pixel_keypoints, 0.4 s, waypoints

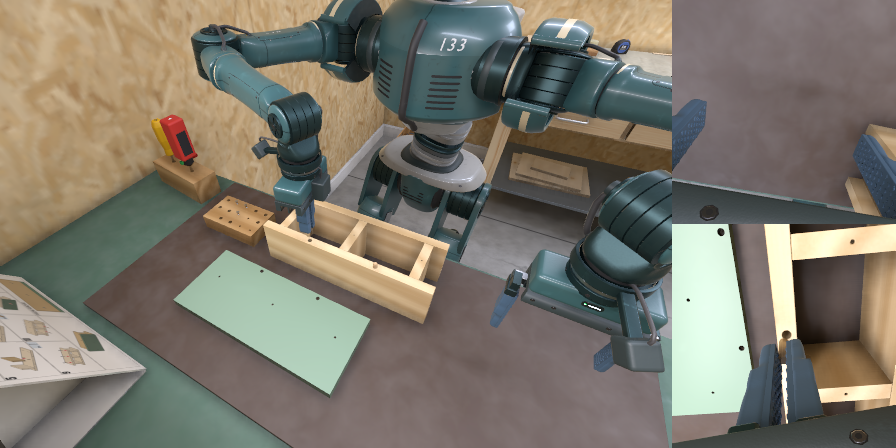R -54 0 605, 2 72 70, 35 -66 67, 6. L 269 144 411, 2 72 70, -87 -33 36, 110. Base. Camera 1429, -2 -72 -70

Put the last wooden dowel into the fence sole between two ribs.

R466426514469508516474497509 L761583500 B500500500
